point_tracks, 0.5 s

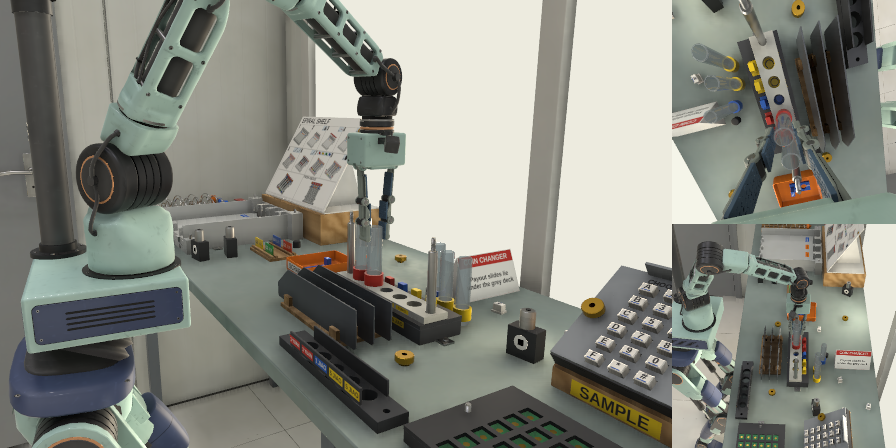R 74 9 1020, -1 98 21, -87 10 -49, 30. Base. Camera 383, 0 -98 -21
0: (375.1, 165.3, 0.995)
1: (384.4, 226.4, 1.032)
2: (362.9, 229.2, 1.008)
base: (0.000, 0.000, 0.000)

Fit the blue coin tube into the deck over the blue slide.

0: (374.9, 163.8, 0.994)
1: (387.4, 224.6, 1.035)
2: (359.6, 228.2, 1.004)
